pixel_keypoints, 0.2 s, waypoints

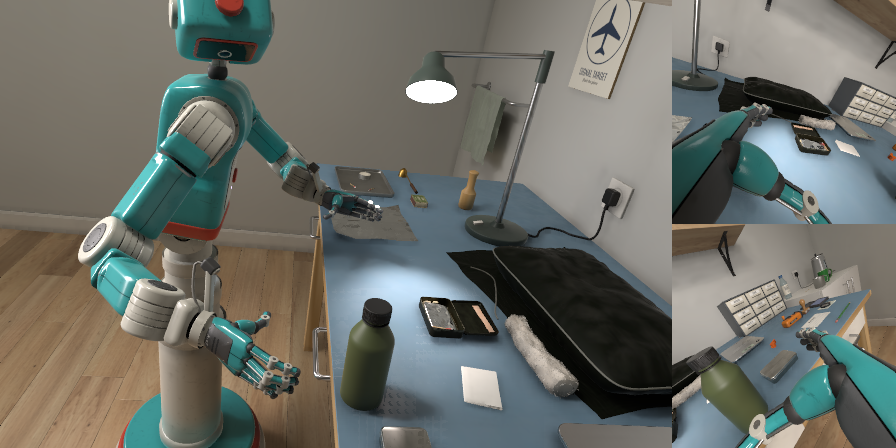R -58 140 550, 87 11 47, 39 41 -82, 63, tips 10 -25 70, 14 87 70, 2 88 70, -8 88 68, -20 83 55. L 37 -12 903, 28 64 -72, -95 8 -30, 63, tips 10 25 70, 14 -88 70, 3 -88 71, -8 -88 68, -21 -83 54. Camera 481, 12 -90 -42

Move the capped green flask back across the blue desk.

done
